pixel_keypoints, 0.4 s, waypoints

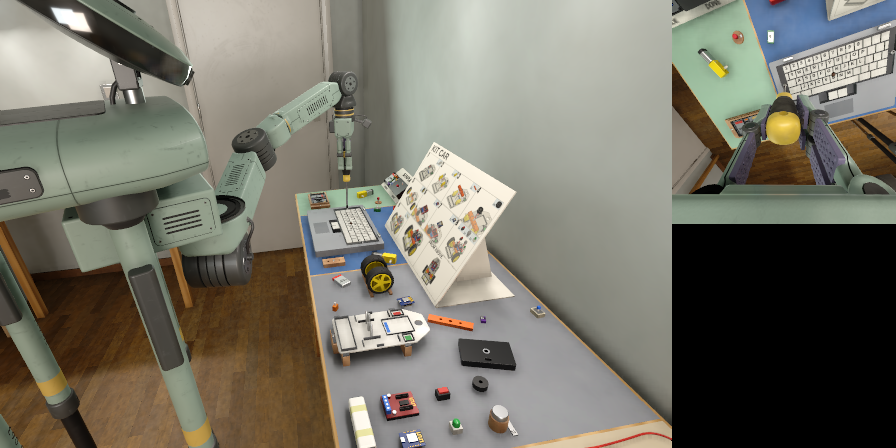R 32 -204 1241, 5 90 44, -15 44 -88, 31. Base. Camera 555, -5 -90 -44

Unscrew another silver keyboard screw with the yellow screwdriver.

R506352501504405494513408509 B500500500
